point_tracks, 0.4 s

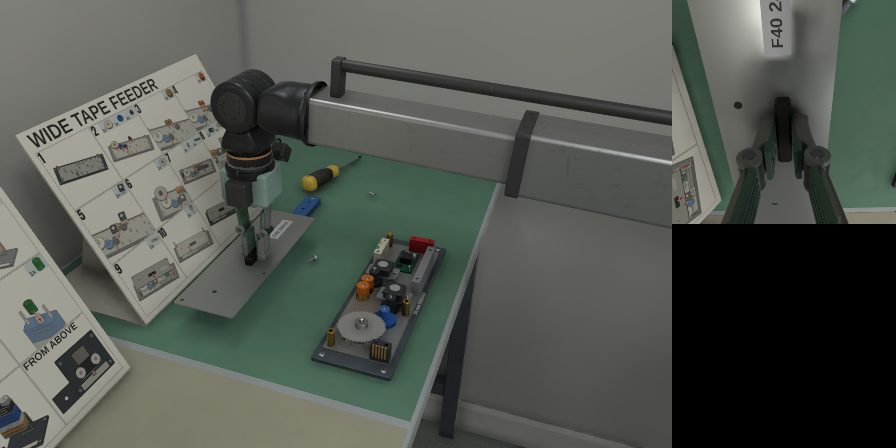R -120 35 935, 0 87 50, 93 18 -31, 12. Base. Camera 561, 0 -87 -50
0: (249.9, 173.9, 0.875)
1: (245.9, 244.4, 0.940)
2: (264.7, 248.3, 0.930)
base: (0.000, 0.000, 0.000)

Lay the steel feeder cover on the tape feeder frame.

0: (317.1, 173.1, 0.848)
1: (309.4, 246.0, 0.912)
2: (326.9, 249.5, 0.904)
